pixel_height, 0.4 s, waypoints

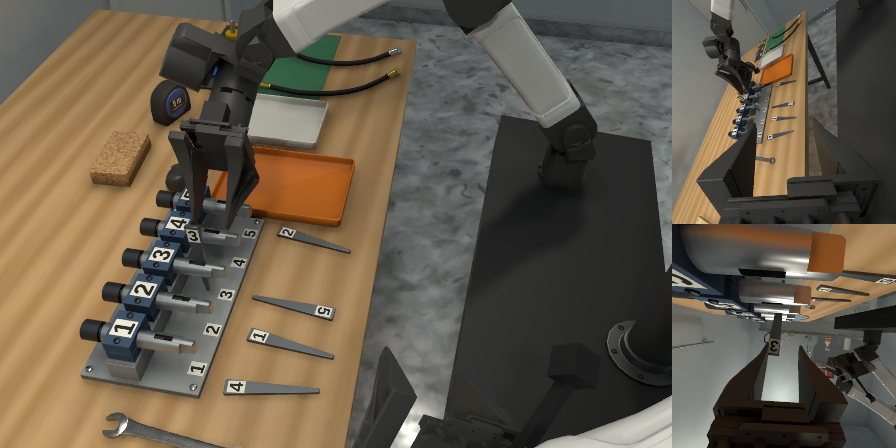R -149 541 545, -17 40 -90, 98 -1 -19, 40. L 82 453 273, -24 44 86, 87 49 -1, 75. Camera 662, 1 71 70, 100 -1 0

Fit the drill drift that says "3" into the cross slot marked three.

R208156200520500507500
